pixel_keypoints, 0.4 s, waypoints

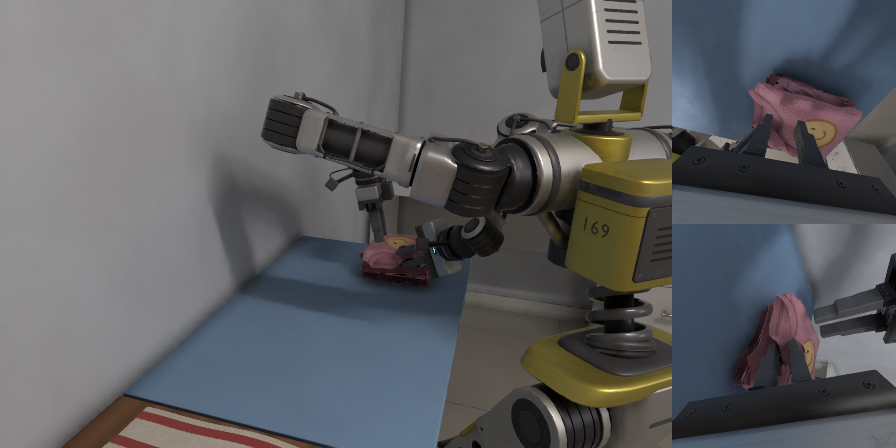R 152 73 1117, -58 24 78, -31 -95 7, 15. L 100 21 1148, 21 94 26, 24 -31 92, 32. Base. Camera 492, 2 -95 -32

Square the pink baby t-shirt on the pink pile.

R609529500571561499565534500 L534434498546504501541517496 B500500500
